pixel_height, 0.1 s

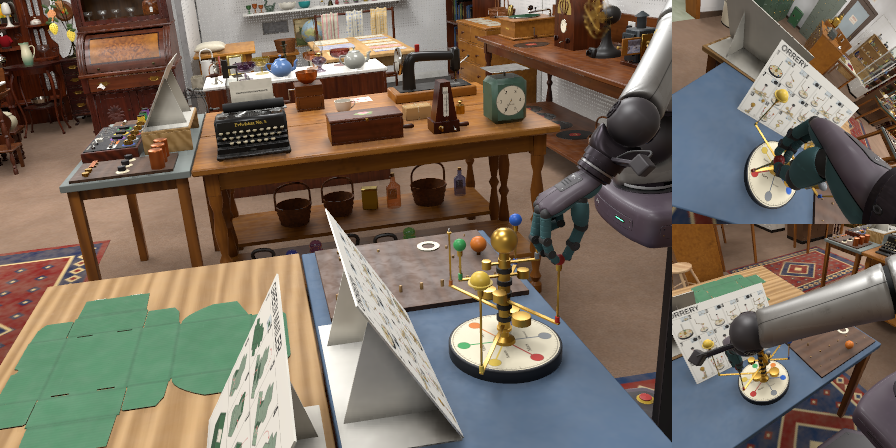R 325 493 1043, 0 100 0, -100 0 -4, 7, tips 15 36 124, 24 58 125, 5 57 125, -10 42 56, -21 41 52. Base. Camera 736, -3 36 93, 100 9 0

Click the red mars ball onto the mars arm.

R559251245500500500493t503520492i498491497m500489495r500500500l501500500 B500500500
